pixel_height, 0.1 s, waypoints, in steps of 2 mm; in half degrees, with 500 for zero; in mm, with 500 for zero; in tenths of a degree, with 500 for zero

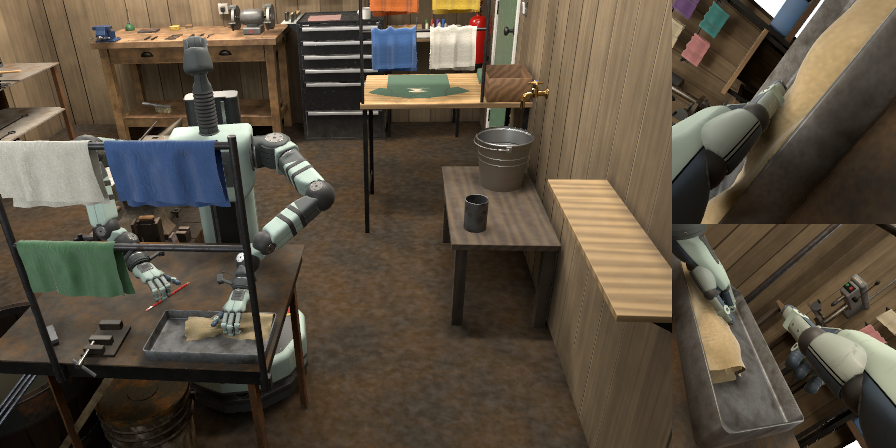R -516 925 1312, 29 89 -35, 56 -46 -69, 0, tips 54 80 67, 19 67 88, 4 71 93, -11 66 89. L -326 1009 1267, -4 94 -33, 14 33 93, 0, tips 54 -81 67, 19 -67 88, 4 -71 93, -11 -66 89. Base. Camera 1724, -2 47 88, 100 4 0

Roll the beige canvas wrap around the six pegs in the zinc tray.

Rt500500499i500500500m500500500r500500500 L232334358500500500500t500500501i500501500m500500500r500500500 B500500500
